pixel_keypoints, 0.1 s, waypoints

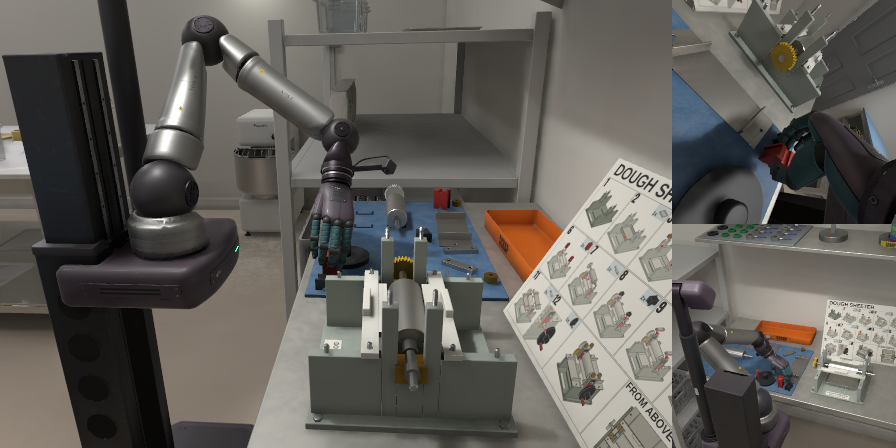R -1 62 959, -16 93 32, 7 34 -94, 36, tips 15 22 124, 21 72 126, 4 72 125, -13 72 122, -27 74 109. Base. Camera 439, -2 -94 -34

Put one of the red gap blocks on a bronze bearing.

R509458499498539497500555503t500506500i500494500m500495500r500494500l500495500 B499500500
